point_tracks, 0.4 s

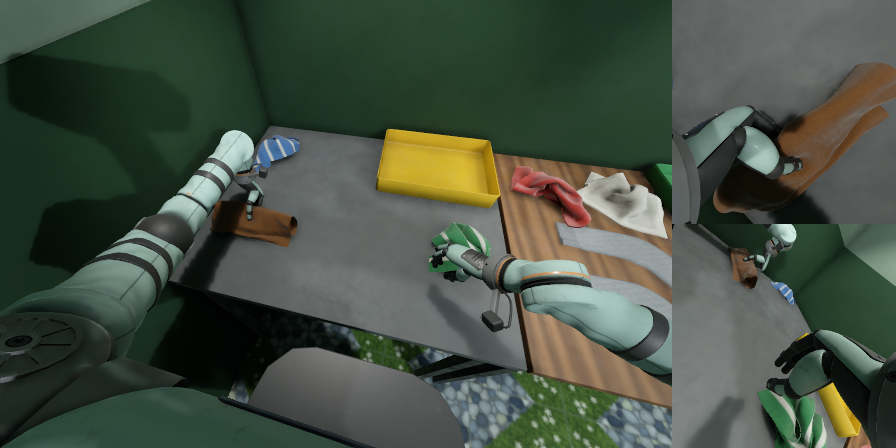R 229 98 524, -6 45 89, -51 -78 36, 18, tips 13 24 104, 18 55 105, 3 54 105. L -244 -22 724, -12 99 9, -14 7 -99, 7, tips 12 -19 104, 19 -40 105, 2 -38 106. Base. Head 14 49. Camera 1381, -3 -58 -81
0: (473.5, 248.6, 0.418)
1: (447.7, 276.2, 0.518)
2: (436.0, 261.2, 0.531)
3: (0.013, 0.024, 0.104)
4: (0.018, 0.055, 0.105)
5: (0.003, 0.054, 0.105)
10: (256.2, 175.0, 0.714)
11: (250.4, 215.9, 0.711)
12: (254.7, 215.5, 0.738)
13: (0.012, -0.019, 0.104)
14: (0.019, -0.040, 0.105)
15: (0.002, -0.038, 0.106)
base: (0.000, 0.000, 0.000)
head: (0.250, 0.848)

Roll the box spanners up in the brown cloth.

0: (473.6, 248.7, 0.417)
1: (447.8, 276.2, 0.518)
2: (435.9, 261.1, 0.531)
10: (256.2, 175.1, 0.713)
11: (249.8, 216.1, 0.707)
12: (255.2, 215.6, 0.741)
13: (0.013, -0.016, 0.105)
14: (0.020, -0.056, 0.108)
15: (0.002, -0.059, 0.108)
head: (0.248, 0.848)
